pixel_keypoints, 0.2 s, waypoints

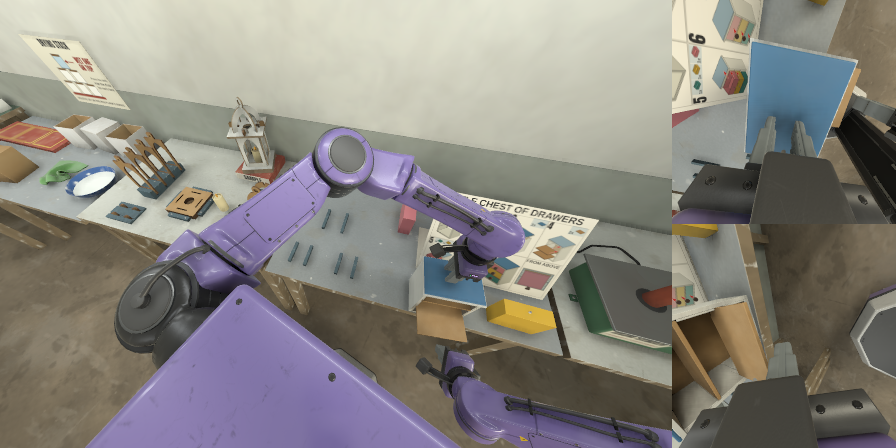R 295 353 625, 13 2 99, -17 98 0, 0. L 314 134 608, 1 56 83, -21 81 -54, 24. Base. Camera 772, 0 -58 -81

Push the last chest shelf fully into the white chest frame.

R622730500605682500603692500 L636542503614582503613560503 B500500500
